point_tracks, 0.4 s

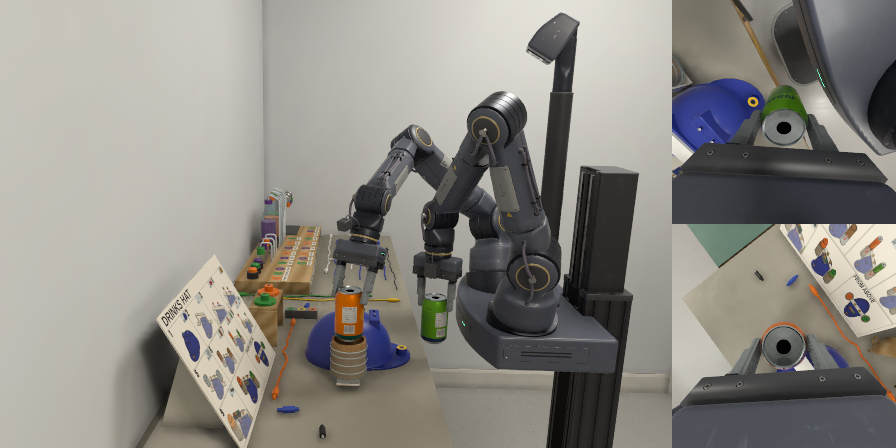R 31 161 1290, -24 96 -13, -84 -13 53, 65. L 246 196 1423, -2 98 22, 84 13 -52, 64. Base. Camera 648, 2 -98 -22
0: (361.4, 243.1, 1.306)
1: (365.3, 298.7, 1.268)
2: (333.2, 291.1, 1.312)
10: (437.0, 255.7, 1.396)
11: (450.5, 305.9, 1.401)
12: (418.8, 298.9, 1.445)
base: (0.000, 0.000, 0.000)

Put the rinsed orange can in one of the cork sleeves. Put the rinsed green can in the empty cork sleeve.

0: (361.5, 248.0, 1.309)
1: (365.1, 303.5, 1.271)
2: (333.7, 296.0, 1.315)
10: (437.0, 255.7, 1.396)
11: (450.2, 305.8, 1.401)
12: (419.0, 299.0, 1.444)
